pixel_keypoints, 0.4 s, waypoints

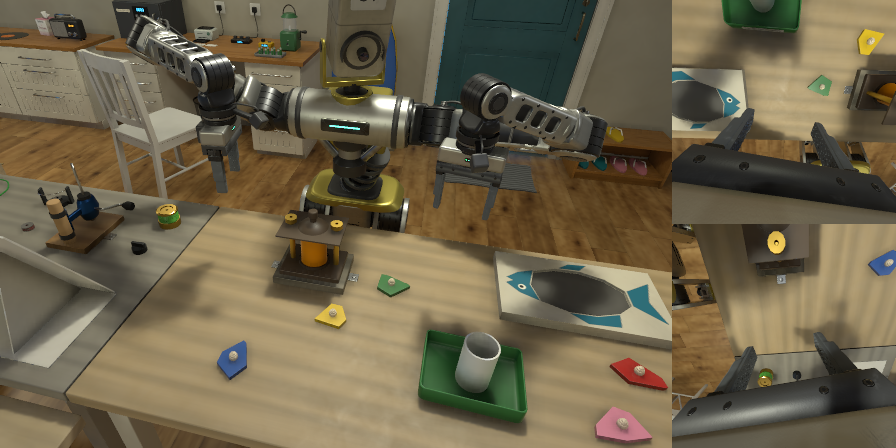R -223 -100 882, -1 81 58, -8 58 -81, 80. L 236 -33 800, -1 82 58, -91 -25 33, 80. Base. Camera 659, 1 -81 -58

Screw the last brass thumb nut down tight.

done
